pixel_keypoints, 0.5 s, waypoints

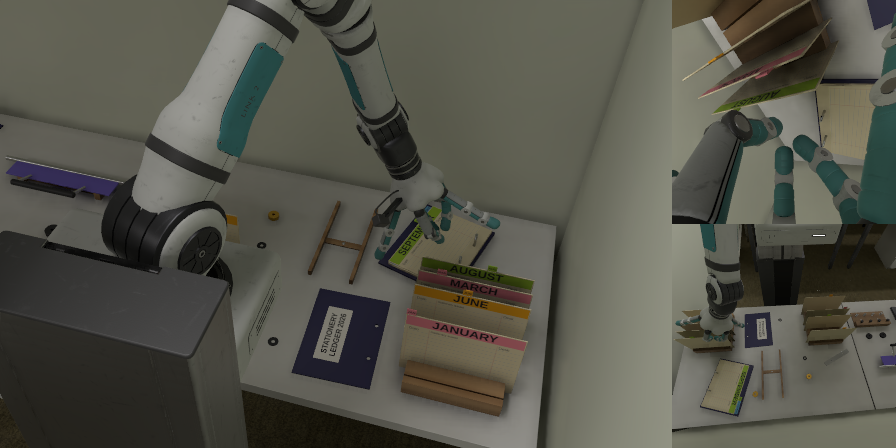R 189 12 1327, 45 71 54, 13 -65 75, 16, tips 0 -16 147, 111 -36 131, 10 13 147, -10 13 147, -108 -35 134. Base. Camera 1135, 2 -72 -69

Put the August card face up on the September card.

R583466499603545506605527501t500500500i501499499m500500500r499500500l496499496
